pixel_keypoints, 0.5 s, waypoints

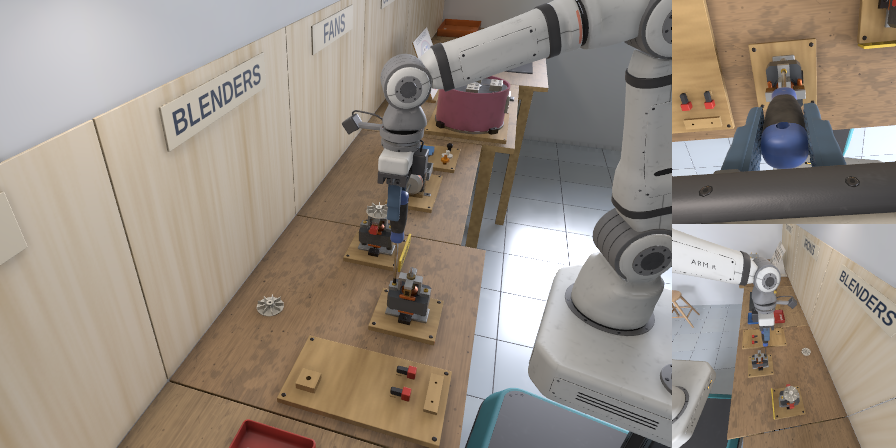R 106 -29 857, 0 84 55, 32 -52 79, 31. Camera 695, 0 -84 -55

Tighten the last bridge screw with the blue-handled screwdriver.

R568380505551474527575473483
